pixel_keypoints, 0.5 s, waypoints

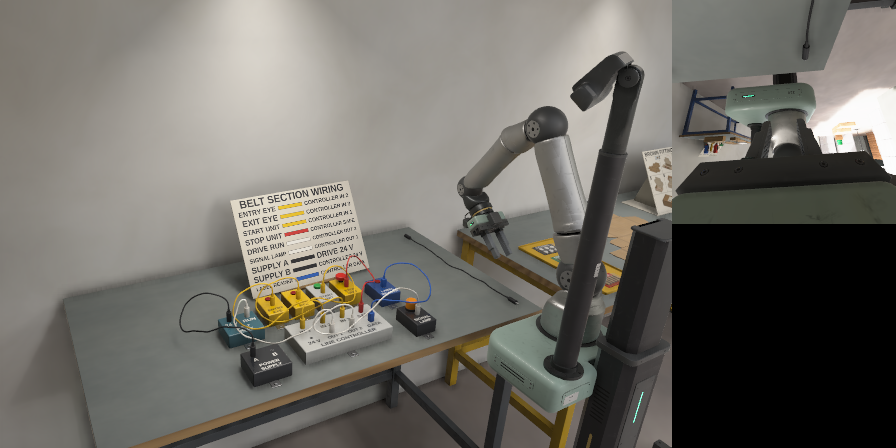R 485 84 1659, 34 88 -35, 87 -15 46, 36. Base. Camera 882, 3 -92 -39

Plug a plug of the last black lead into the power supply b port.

R653527538666581537679575537 B500500500
